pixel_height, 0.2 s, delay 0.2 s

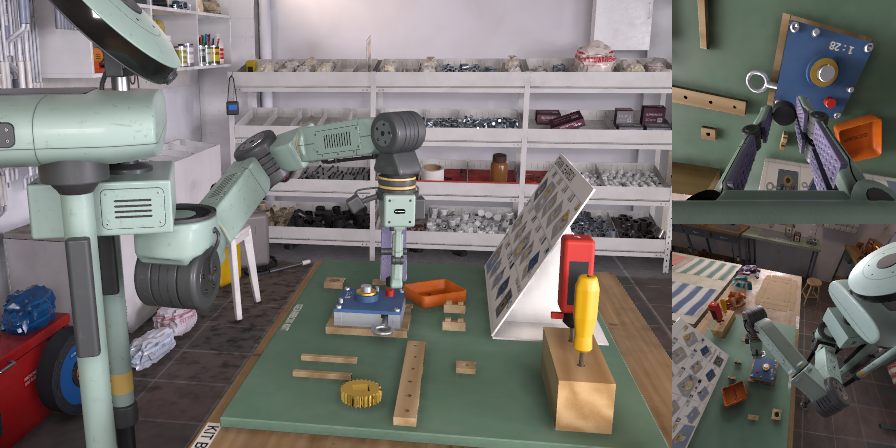R 100 382 1222, -1 100 0, -5 0 100, 28. Base. Camera 502, 0 23 97, 100 1 0

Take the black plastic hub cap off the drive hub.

R439298101500500499491 B500500500
